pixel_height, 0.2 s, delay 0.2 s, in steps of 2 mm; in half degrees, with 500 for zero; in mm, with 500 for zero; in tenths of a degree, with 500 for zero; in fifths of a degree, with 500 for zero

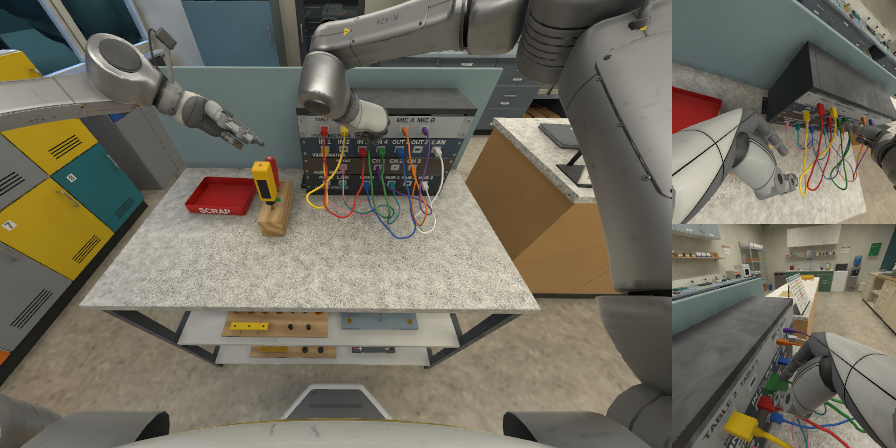R 83 292 583, 1 81 58, 100 0 -1, 5, tips 16 35 134, 17 65 135, 7 49 68, -11 47 61. L -183 249 477, 85 43 -32, -1 -58 -81, 18, tips 15 -27 134, 16 -74 135, 7 -47 80, -11 -43 71. Base. Head 0 48. Camera 1411, 0 75 67, 100 0 0

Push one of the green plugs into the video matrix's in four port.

R365133560504500500495t504531487i506471487m500500500r500499500 L253138581t500499501i500500500m500500499r500500500 B500500500 E500499
